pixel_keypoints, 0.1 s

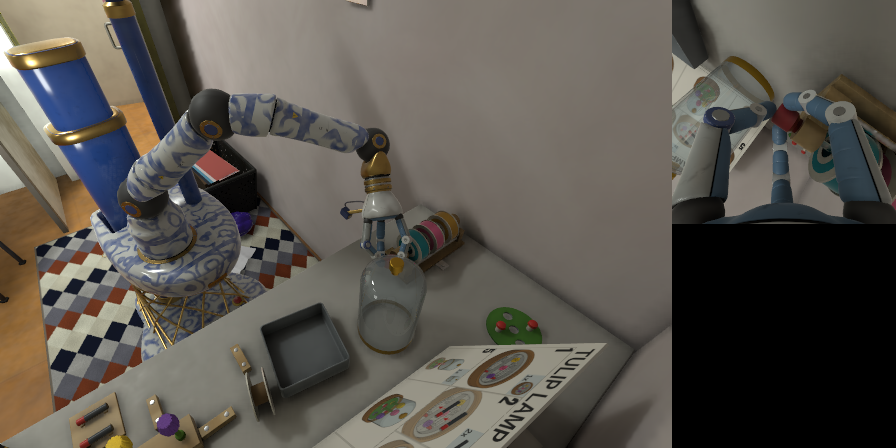R 114 78 725, 14 99 1, 88 -12 46, 23, tips 0 -18 144, 20 -3 144, -19 5 145. Camera 611, -1 -73 -69

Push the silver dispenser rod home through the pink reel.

R543471501542555499560548503t500499499i501504500m500502500
